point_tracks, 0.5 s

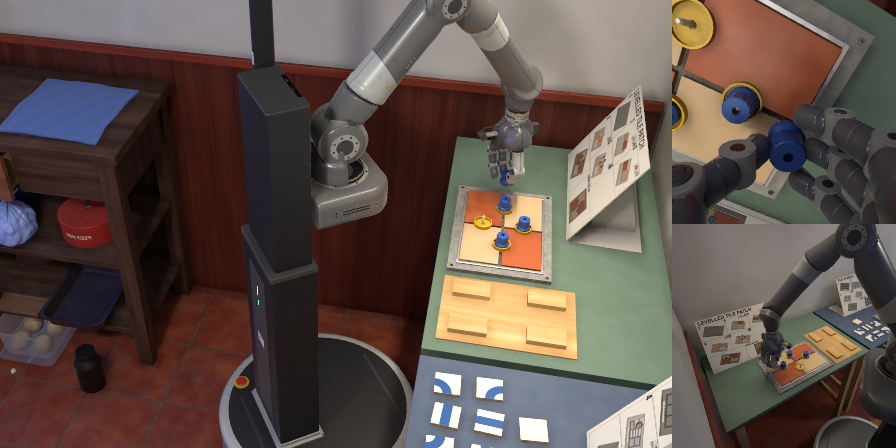R 467 -138 2222, 0 78 63, -21 -61 76, 24, tips 0 -22 175, 30 16 176, 0 25 179, -30 16 176. Base. Camera 1390, 1 -78 -63
0: (512.6, 135.0, 2.147)
1: (509.7, 177.0, 2.205)
2: (503.8, 167.8, 2.238)
3: (0.000, -0.022, 0.175)
4: (0.030, 0.016, 0.176)
5: (0.000, 0.025, 0.179)
6: (-0.030, 0.016, 0.176)
base: (0.000, 0.000, 0.000)

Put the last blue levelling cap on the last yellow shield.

0: (499.4, 151.0, 2.088)
1: (498.9, 190.0, 2.159)
2: (488.1, 187.7, 2.167)
3: (0.000, -0.015, 0.173)
5: (0.000, 0.013, 0.175)
6: (-0.030, 0.015, 0.176)
